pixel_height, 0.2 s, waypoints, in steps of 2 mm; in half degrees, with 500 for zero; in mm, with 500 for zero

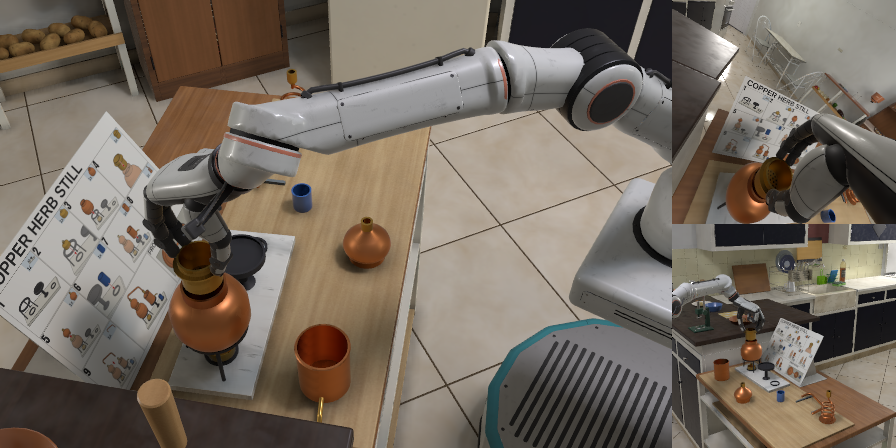R -222 751 675, -3 100 2, -82 -3 57, 53, tips 21 28 177, 34 101 178, 9 102 178, -14 61 79, -31 59 72. Camera 1788, -2 72 69, 100 3 0

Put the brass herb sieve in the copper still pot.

R194253516500500499486t501513498i499494499m500494498r500500500l501500500
